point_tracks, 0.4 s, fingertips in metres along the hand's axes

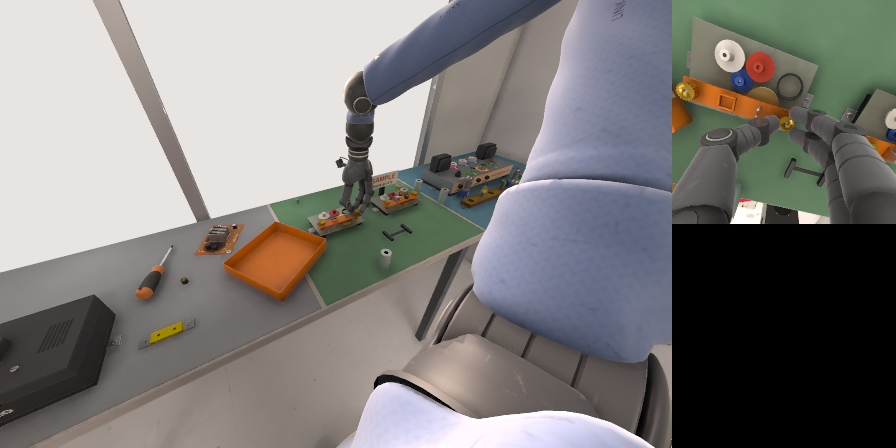R 68 -55 772, 1 80 61, 72 -43 55, 10, tips 0 -17 176, 15 16 177, -15 17 178. Base. Head -40 37. Camera 488, 0 -80 -60
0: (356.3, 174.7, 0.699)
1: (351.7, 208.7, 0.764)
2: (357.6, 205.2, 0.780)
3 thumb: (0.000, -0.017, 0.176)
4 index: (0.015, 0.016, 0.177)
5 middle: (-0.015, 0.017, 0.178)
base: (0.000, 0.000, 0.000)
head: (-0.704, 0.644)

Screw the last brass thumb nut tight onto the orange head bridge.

0: (356.2, 174.6, 0.701)
1: (351.7, 206.6, 0.775)
2: (357.5, 206.7, 0.774)
3 thumb: (0.000, -0.010, 0.174)
4 index: (0.015, 0.013, 0.176)
5 middle: (-0.015, 0.012, 0.176)
head: (-0.703, 0.644)
